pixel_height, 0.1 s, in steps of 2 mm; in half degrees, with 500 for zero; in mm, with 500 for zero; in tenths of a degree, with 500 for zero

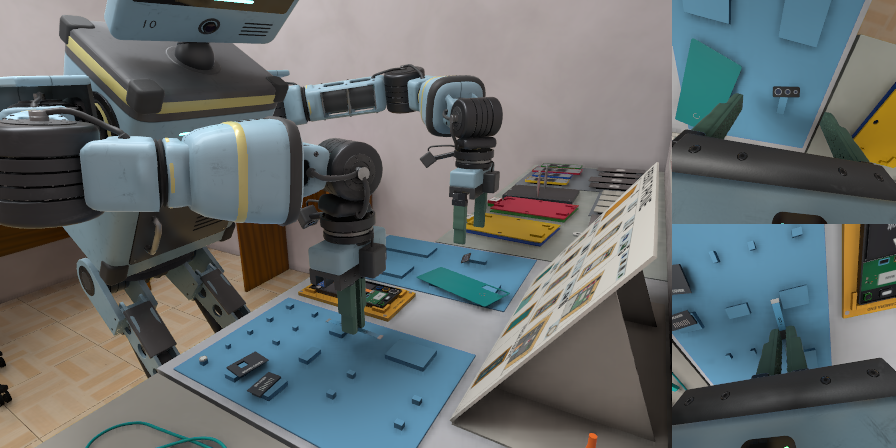R 8 305 519, 1 100 -1, 58 0 81, 8. L 244 277 792, 0 100 0, 58 0 82, 100. Base. Camera 1098, -2 31 95, 100 5 0

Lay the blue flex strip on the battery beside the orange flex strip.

R349302396501500500499 L469228411500500500500 B500500500
